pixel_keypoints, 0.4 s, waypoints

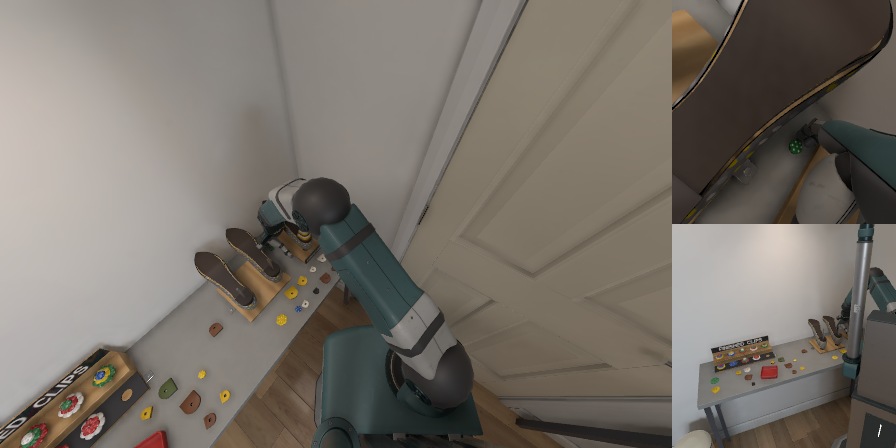R -216 112 879, 36 73 57, -71 -18 68, 96, tips 16 -36 106, 22 129 107, 4 130 108. Base. Camera 802, 0 -61 -79

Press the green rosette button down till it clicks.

R428503483449546503433525493t500500500i500500500m500501500 B500500500
